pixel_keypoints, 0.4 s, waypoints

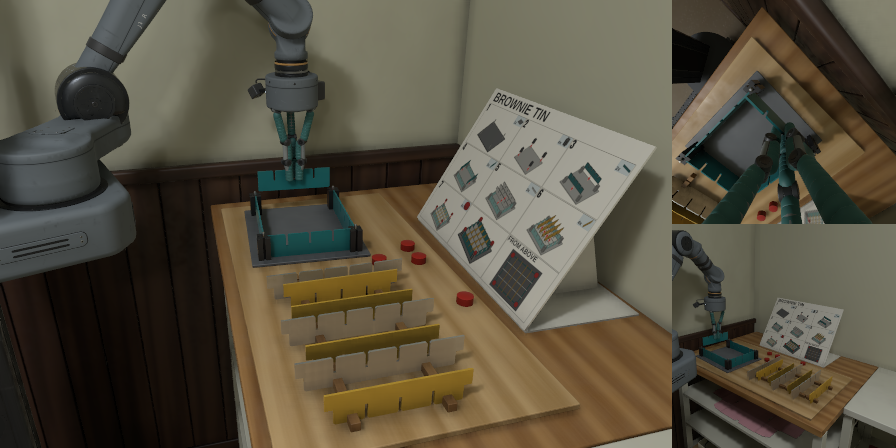R -86 -103 1144, -1 91 41, -20 -40 89, 7. Base. Camera 470, 0 -91 -41

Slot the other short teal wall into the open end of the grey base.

R456341502458430505457425499 B500500500
